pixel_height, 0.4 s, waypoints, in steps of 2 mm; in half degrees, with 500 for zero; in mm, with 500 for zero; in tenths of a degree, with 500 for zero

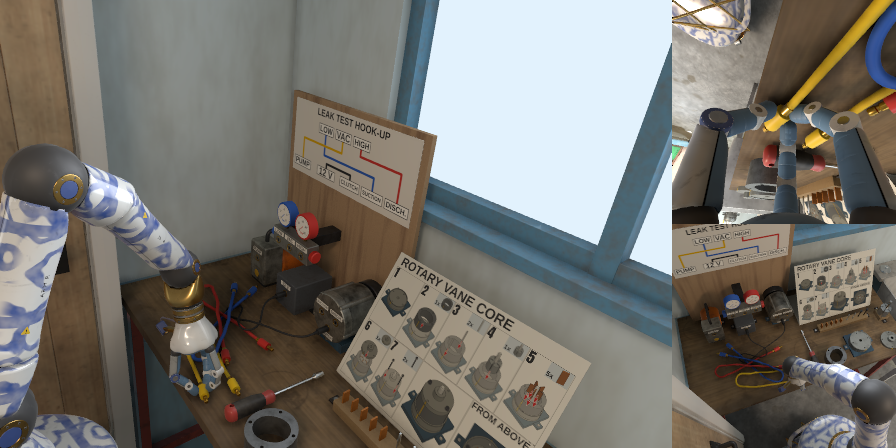R -197 720 748, 21 96 -19, 86 -9 50, 13, tips 0 -17 145, 10 9 144, -8 10 143. Base. Camera 1536, 4 41 91, 99 -10 0

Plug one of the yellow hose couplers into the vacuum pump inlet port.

R202383410500500500511t500531480i469479470m527479474
